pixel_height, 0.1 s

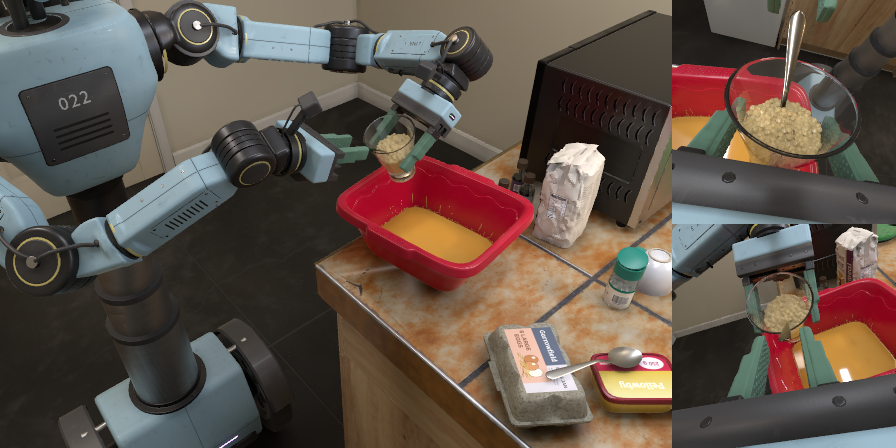R 7 467 773, 71 34 61, 62 9 -78, 31. L 74 517 834, -63 66 -40, -57 -5 82, 76. Camera 716, -3 63 78, 100 4 0

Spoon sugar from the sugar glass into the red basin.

R357146243500501500500 L390151200500500500496
